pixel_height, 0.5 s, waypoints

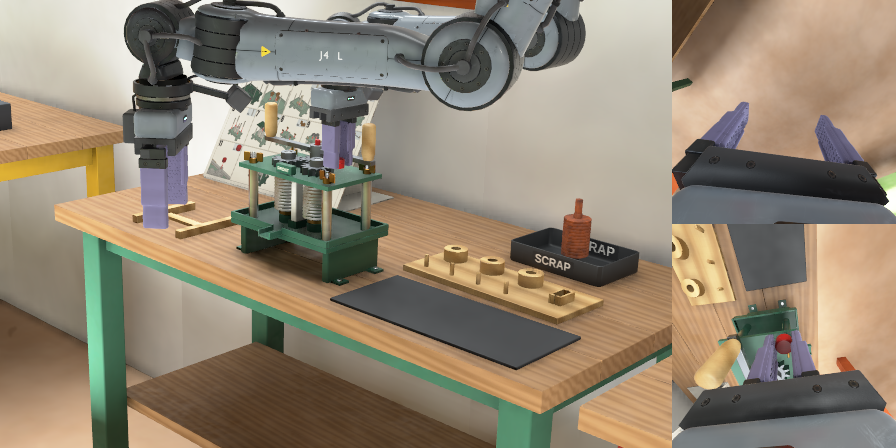R 13 452 1841, -1 100 0, -68 -1 -74, 23. L -197 380 1295, 0 100 0, -8 0 -100, 94. Camera 673, 1 29 96, 100 -2 0

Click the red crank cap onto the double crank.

R319124253500500500490 L165204293
